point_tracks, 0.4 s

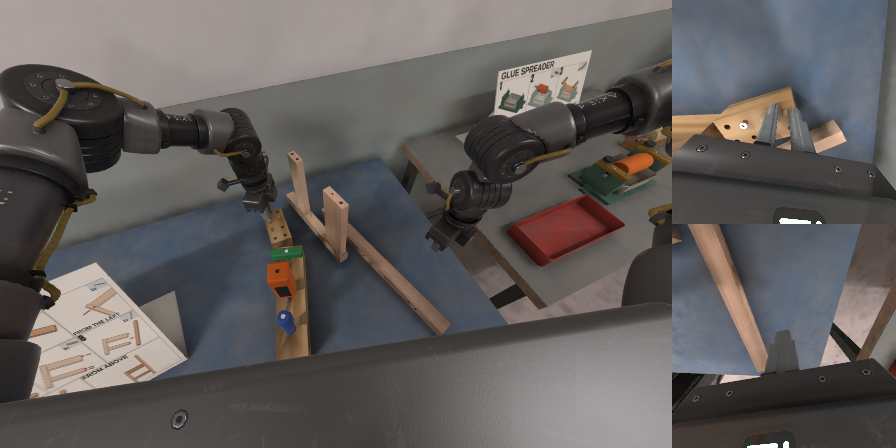R 251 56 591, 1 56 83, 77 -53 35, 0. L -210 -33 731, 0 56 83, 14 -82 56, 18. Base. Camera 656, 0 -56 -83
0: (456.5, 217.6, 0.491)
1: (433.7, 247.8, 0.587)
2: (438.8, 243.3, 0.594)
10: (256.1, 185.1, 0.632)
11: (268.5, 207.4, 0.741)
12: (264.8, 217.1, 0.720)
base: (0.000, 0.000, 0.000)

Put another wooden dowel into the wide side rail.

0: (456.5, 217.6, 0.492)
1: (433.7, 247.7, 0.588)
2: (438.8, 243.2, 0.595)
10: (256.1, 185.1, 0.632)
11: (267.7, 209.6, 0.737)
12: (265.7, 214.8, 0.726)
